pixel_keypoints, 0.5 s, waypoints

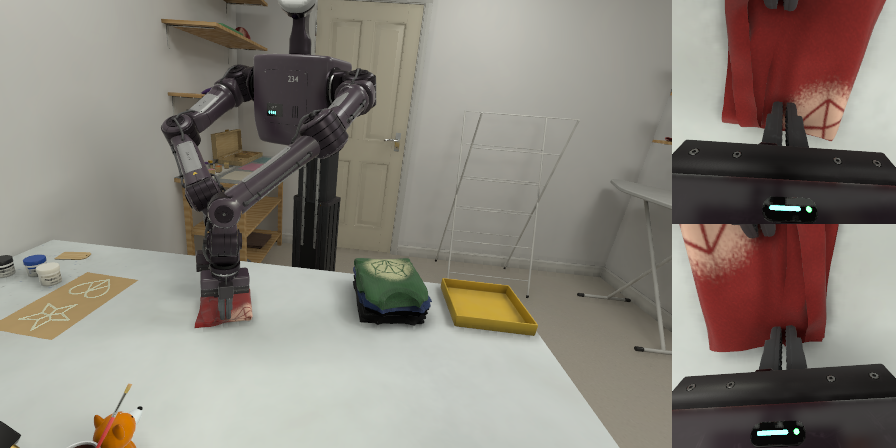R -330 192 964, -6 97 23, -93 3 -35, 5. L -282 228 874, -12 91 40, 93 -3 36, 4. Base. Camera 548, 7 -94 -34

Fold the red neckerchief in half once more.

R382540500388600502376602499 L389573501395631503382634500 B500500500
